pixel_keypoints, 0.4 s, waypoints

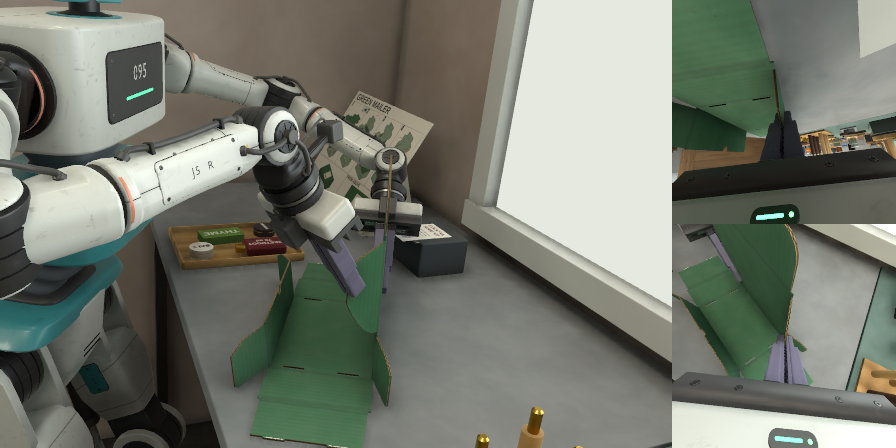R 20 79 845, 38 67 63, 65 30 -70, 2. L 78 107 1126, -12 85 -51, 99 10 -6, 2. Base. Camera 536, 8 -93 -35

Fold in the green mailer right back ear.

R480502493511587495520593499 L547510501546597501536596501
